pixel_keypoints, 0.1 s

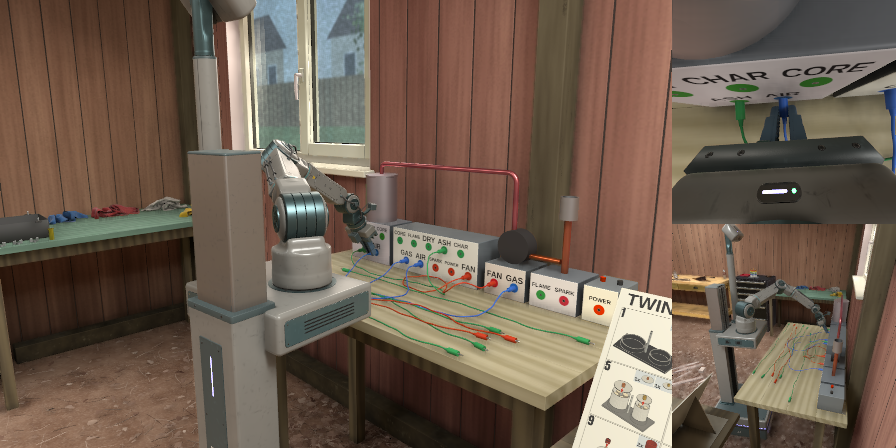R 129 101 1922, 41 77 49, 65 13 -75, 12. Base. Camera 522, -2 -98 -19

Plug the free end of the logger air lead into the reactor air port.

R523502503534537502538538506 B500500501
